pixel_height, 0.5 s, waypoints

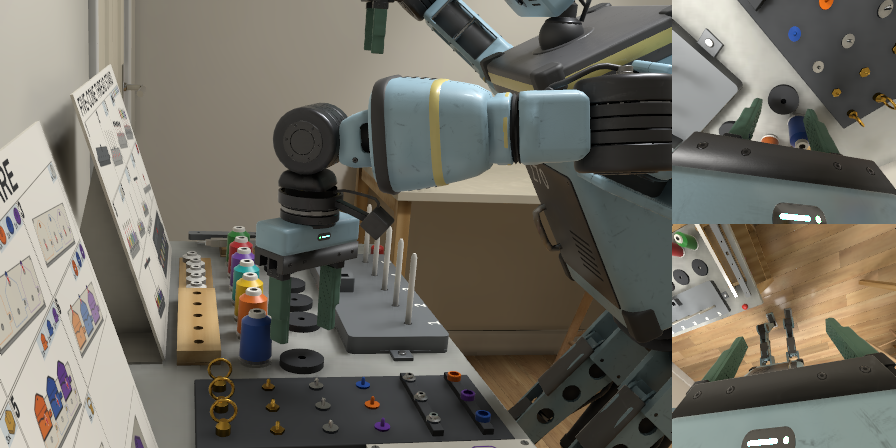R 69 47 1444, 0 100 0, -7 0 100, 110. L -14 334 833, 0 100 0, -71 0 -70, 59. Base. Camera 383, 2 25 97, 100 -7 0

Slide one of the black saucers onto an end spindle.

L301351015500500500500 B500500500
